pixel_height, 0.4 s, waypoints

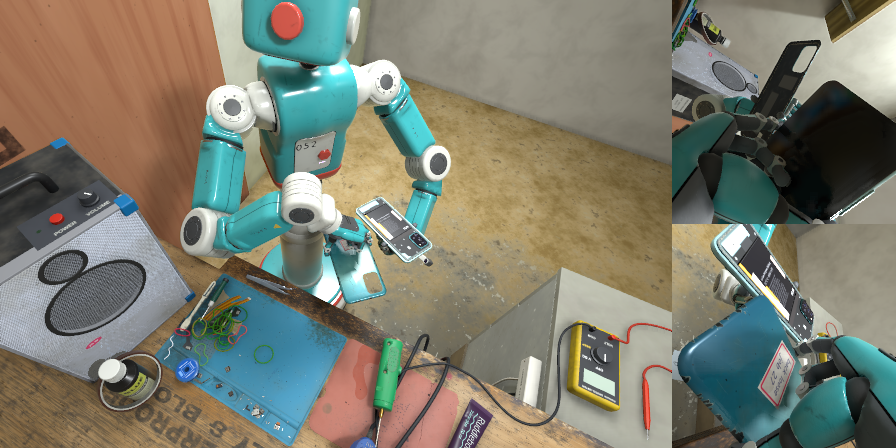R 59 525 321, 6 98 -19, 96 -1 28, 49, tips 11 -9 79, 11 70 80, 4 29 43, -7 27 39, -14 27 35. L 162 553 375, 2 -100 -7, 84 -2 54, 49, tips 10 10 79, 14 -72 81, 4 -25 69, -7 -25 69, -17 -62 71. Camera 651, 6 81 58, 100 -7 0

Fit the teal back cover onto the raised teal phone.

R358229123500463499485t500506501i500490502m500500500r500500500l500500500 L398233099500500500485t500498501i500504501m500500500r500499501l500500499
